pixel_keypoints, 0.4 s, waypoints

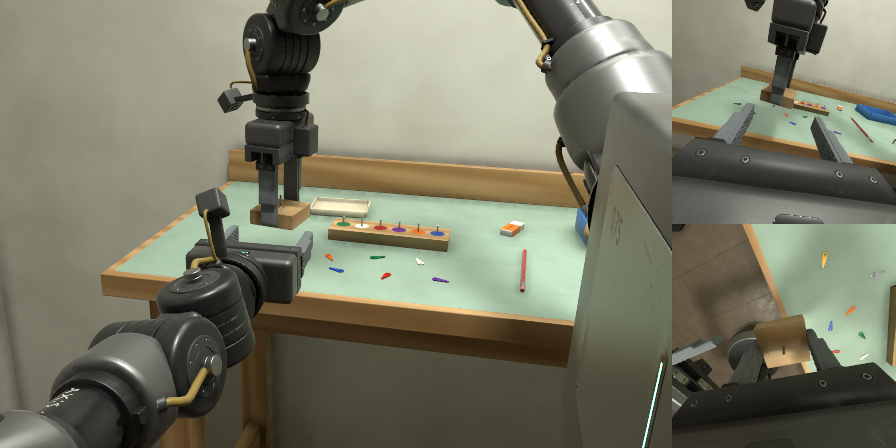R -72 -20 832, -3 94 33, 34 -30 89, 59. L -79 18 749, 16 -32 93, 99 8 -15, 80. Camera 1193, 3 -95 -32

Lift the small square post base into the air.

R446346469438498473451475467 L415557566
